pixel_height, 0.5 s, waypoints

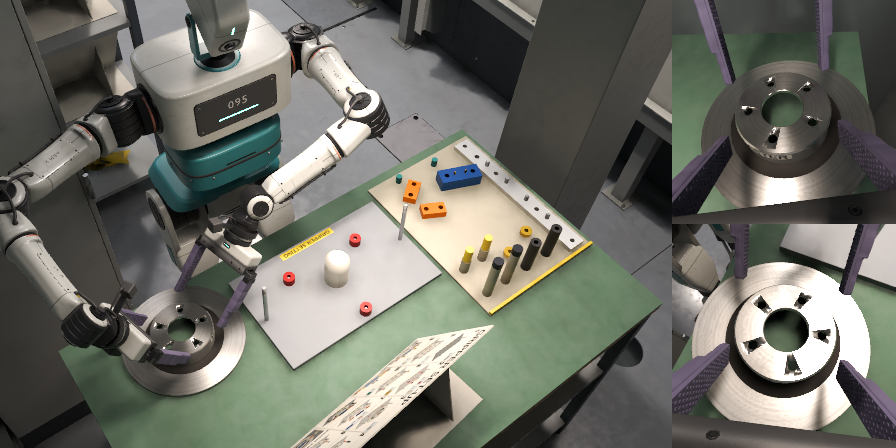R -321 1337 719, 33 87 38, 76 0 -65, 124. L -247 1336 805, -46 71 -53, -76 0 65, 124. Base. Camera 1414, 3 79 61, 100 -3 0

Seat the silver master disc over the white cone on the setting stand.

R162347037 L200313043500500500500 B500500500
